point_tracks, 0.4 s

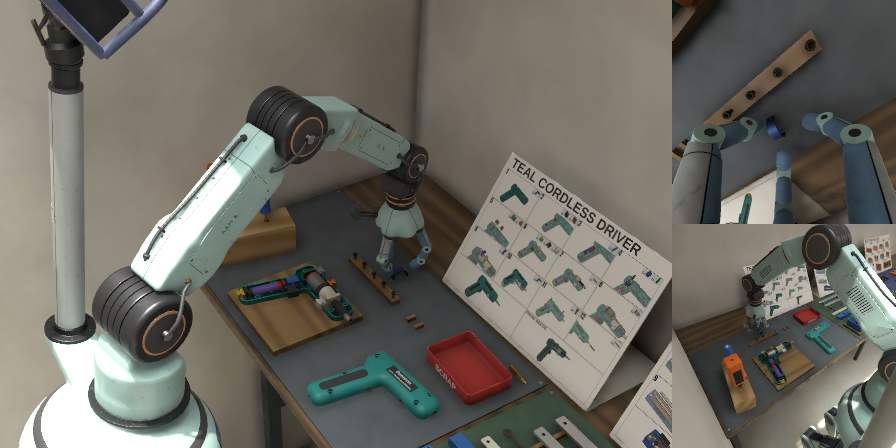R 127 77 1965, 0 80 60, 60 -48 64, 48, tips 0 -32 147, 28 16 147, -28 16 147. Base. Camera 1263, 0 -80 -59
0: (399.2, 213.2, 1.893)
1: (387.6, 268.9, 1.944)
2: (406.2, 252.0, 1.987)
3: (0.000, -0.032, 0.147)
4: (0.028, 0.016, 0.147)
5: (-0.028, 0.016, 0.147)
base: (0.000, 0.000, 0.000)

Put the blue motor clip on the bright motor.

0: (397.8, 219.5, 1.902)
1: (386.4, 274.7, 1.953)
2: (404.9, 257.8, 1.996)
